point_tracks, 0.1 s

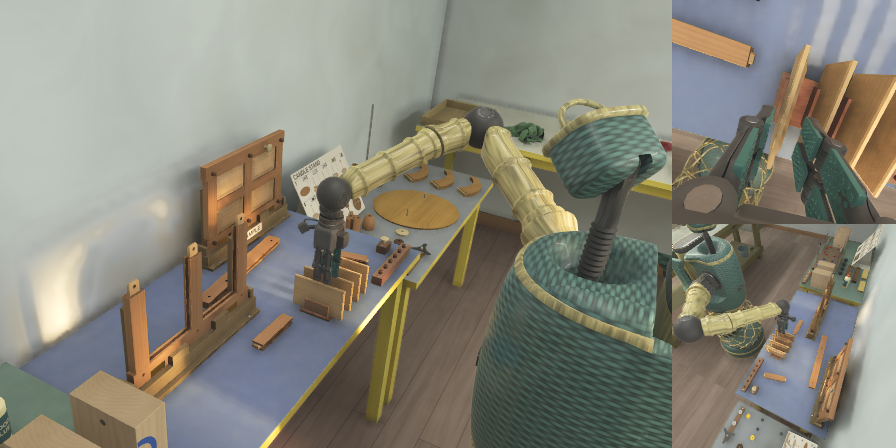R -26 130 1604, -9 89 45, 45 -36 81, 31. Base. Camera 995, 8 -88 -46
0: (328.9, 231.9, 1.550)
1: (320.6, 275.7, 1.583)
2: (329.5, 267.5, 1.624)
base: (0.000, 0.000, 0.000)

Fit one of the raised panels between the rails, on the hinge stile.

0: (328.5, 236.9, 1.558)
1: (320.2, 280.4, 1.590)
2: (329.1, 272.1, 1.632)
